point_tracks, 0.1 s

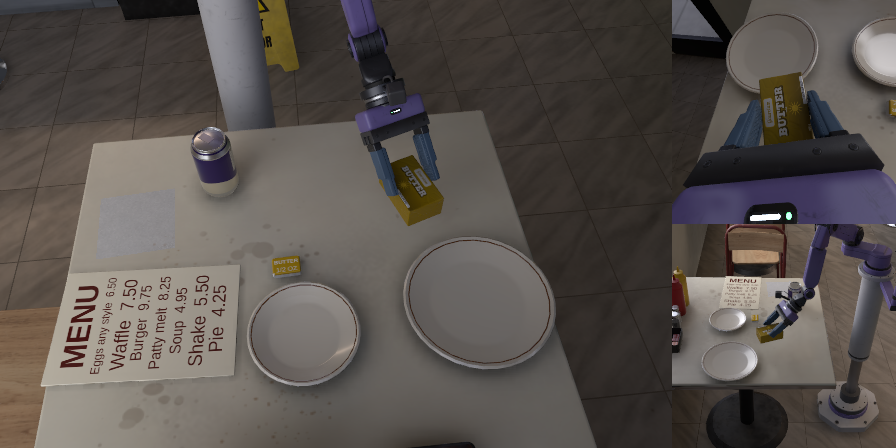R 116 -67 926, 32 93 15, -91 35 -23, 61. Camera 831, -2 -59 -81
0: (386.2, 104.2, 0.908)
1: (433.1, 170.6, 0.936)
2: (387.1, 188.2, 0.917)

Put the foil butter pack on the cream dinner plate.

0: (407.6, 124.0, 0.883)
1: (454.5, 192.0, 0.910)
2: (409.1, 209.8, 0.892)
